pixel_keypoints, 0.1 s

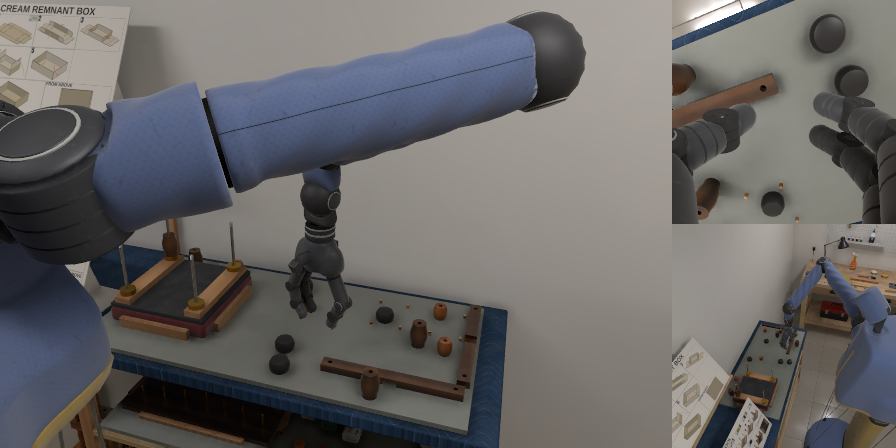R -36 186 1162, -2 91 42, -76 -29 59, 46, tips 0 -35 177, 15 33 178, -15 33 178. Base. Camera 801, 1 -91 -41

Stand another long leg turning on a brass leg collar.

R503580474516665473489644477t500499500i500500500m500500500 B500500500
